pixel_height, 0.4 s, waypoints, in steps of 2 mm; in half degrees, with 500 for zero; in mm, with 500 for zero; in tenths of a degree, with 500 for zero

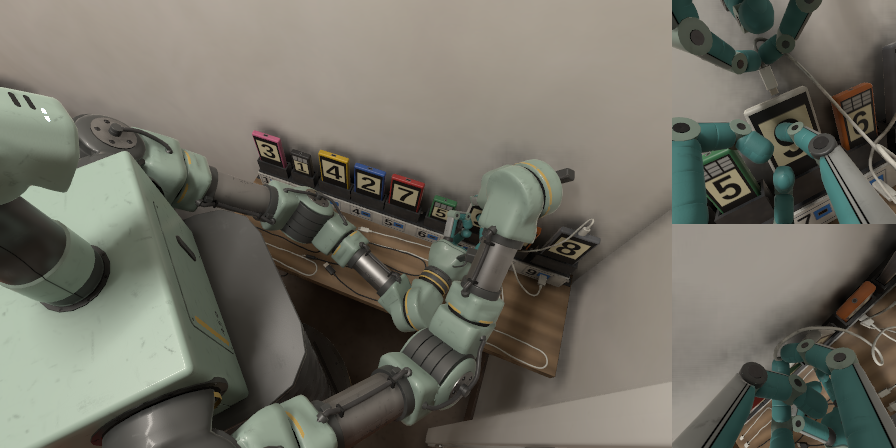R 278 669 420, 20 83 52, -23 56 -80, 13, tips 0 28 101, 7 1 141, -8 1 141. L 262 744 403, 64 -7 77, 75 -17 -64, 10, tips 0 -1 146, 16 -10 108, -17 -10 108. Base. Camera 1705, -4 88 48, 100 5 0

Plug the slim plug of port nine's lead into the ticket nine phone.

R496192518500500500487t500500500i490499495m510499495 L479218481500500500501t500503502i500500501m500500500 B500500501
